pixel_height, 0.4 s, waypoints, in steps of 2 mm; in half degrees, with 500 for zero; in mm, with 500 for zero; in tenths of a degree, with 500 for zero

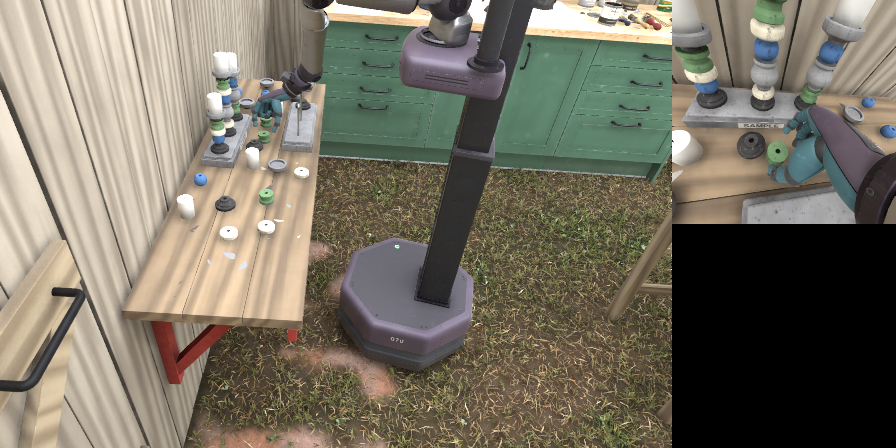R -187 768 1410, -18 91 -36, -89 0 45, 37, tips 15 11 124, 15 82 125, 6 44 74, -10 40 66, -22 39 60. Base. Camera 1625, 4 64 77, 100 -6 0

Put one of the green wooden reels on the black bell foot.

R264129420500500500499t500500500i500500500m500499500r500500500l501501500
